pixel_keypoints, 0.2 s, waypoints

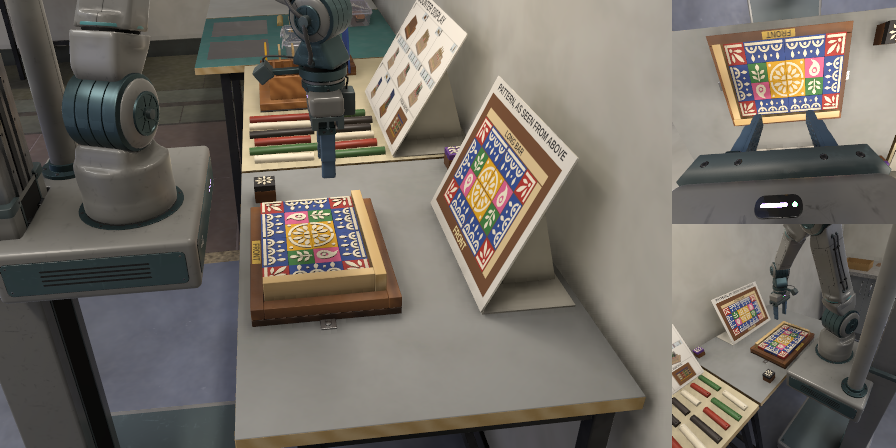R -15 -100 1036, 3 85 52, -11 -51 85, 60. Base. Camera 640, -3 -86 -52

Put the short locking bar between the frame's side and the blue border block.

done
